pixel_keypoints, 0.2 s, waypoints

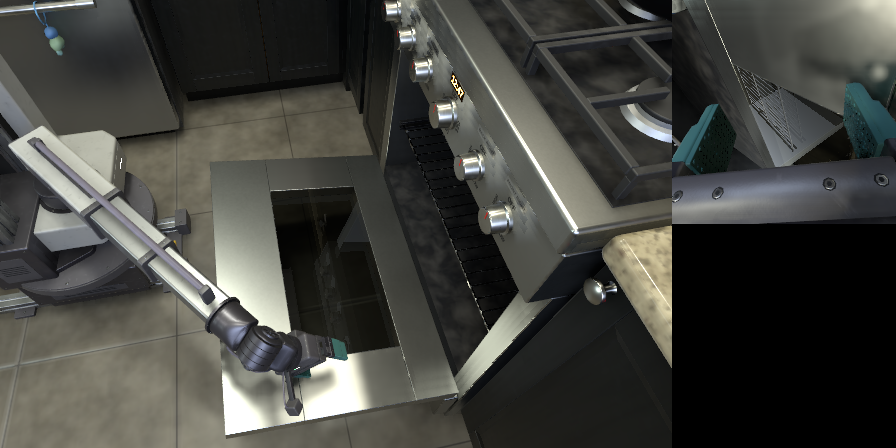R -29 292 963, 62 33 71, -76 49 43, 94. Base. Camera 1304, 0 -57 -82

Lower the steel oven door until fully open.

R447690499507685498468715499 B500500500
